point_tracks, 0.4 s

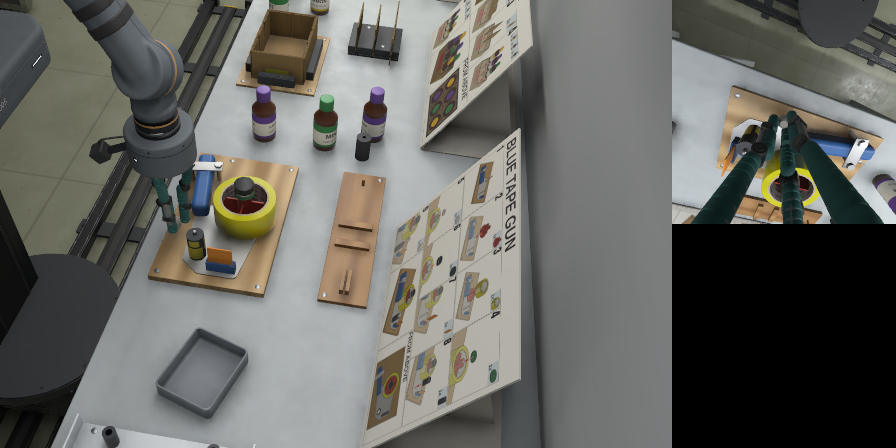R -267 -10 1134, -5 67 74, -81 -47 36, 17. Camera 899, 6 -67 -74
0: (164.3, 164.5, 1.044)
1: (181.9, 222.4, 1.127)
2: (165.8, 212.1, 1.140)

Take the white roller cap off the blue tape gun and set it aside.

0: (165.9, 174.0, 1.058)
1: (185.7, 232.7, 1.138)
2: (164.8, 218.2, 1.157)
